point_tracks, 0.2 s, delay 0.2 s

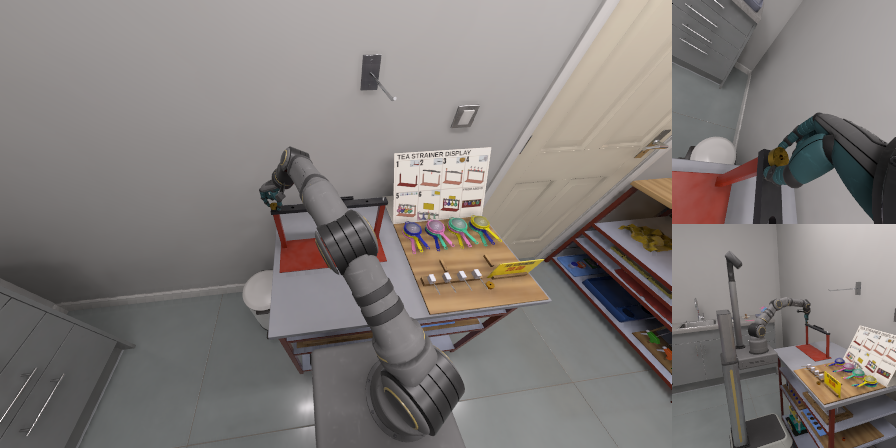R -208 -61 747, 0 67 74, -91 -31 28, 17, tips 13 19 105, 13 59 106, 5 38 59. Base. Head -8 47. Camera 1553, 0 -68 -73
0: (264.3, 174.8, 0.658)
1: (277.2, 206.4, 0.741)
2: (268.0, 203.2, 0.752)
3: (0.013, 0.019, 0.105)
4: (0.013, 0.059, 0.106)
5: (0.005, 0.038, 0.059)
base: (0.000, 0.000, 0.000)
head: (-0.139, 0.821)

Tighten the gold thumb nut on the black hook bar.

0: (264.4, 174.8, 0.658)
1: (275.7, 205.9, 0.743)
2: (269.5, 203.7, 0.750)
3: (-0.002, 0.028, 0.105)
4: (0.028, 0.050, 0.106)
5: (0.005, 0.038, 0.058)
